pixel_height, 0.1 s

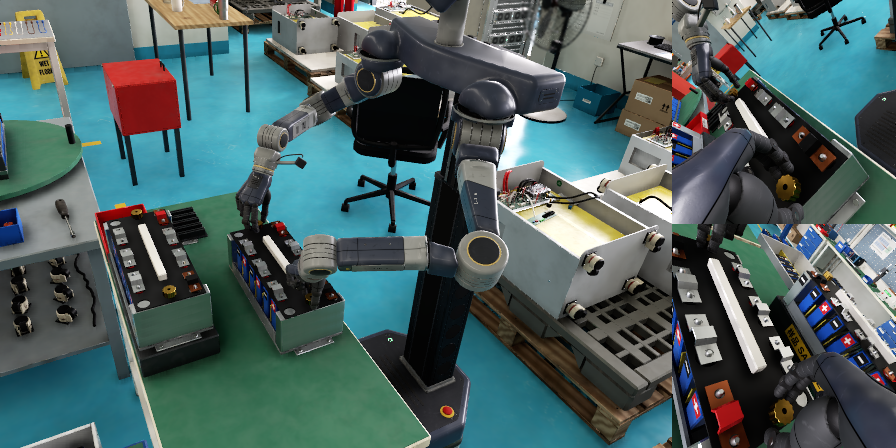R -168 827 1238, 1 100 -1, -41 0 -91, 33, tips 15 23 124, 24 71 126, 6 71 125, -10 41 65, -22 40 58. L -11 827 940, 0 100 0, 27 0 -96, 33, tips 15 -23 124, 24 -70 125, 6 -71 125, -10 -41 65, -22 -40 58. Base. Camera 962, 3 55 83, 100 -6 0

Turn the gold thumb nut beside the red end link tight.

R257222137499456500501t500501500i500500500m500500500r500499501l500500500 L310296136500456500499t500500500i500500500m501500501r500500501l500500502 B500500500
